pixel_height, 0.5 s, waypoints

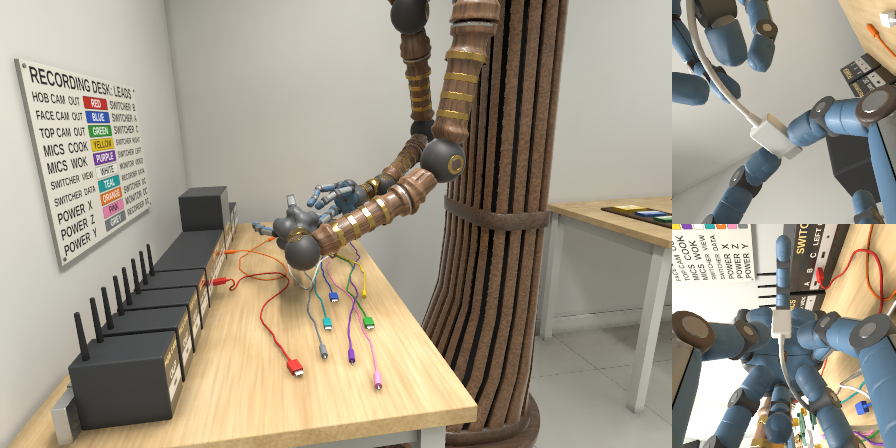R -63 260 1174, -77 15 -62, 53 69 -49, 38, tips 0 -29 179, 29 0 179, 0 28 179, -28 0 179. L -128 269 1138, -16 -6 99, 14 99 8, 16, tips 0 18 162, 116 0 177, 0 -18 162, -115 0 177. Base. Camera 436, -1 25 97, 100 3 0

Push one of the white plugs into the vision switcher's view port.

R317210176500500500501t500500500i500500500m500500500r500500499 L294216166501500501485t500495496i500500500m500509494r499500501 B500500500
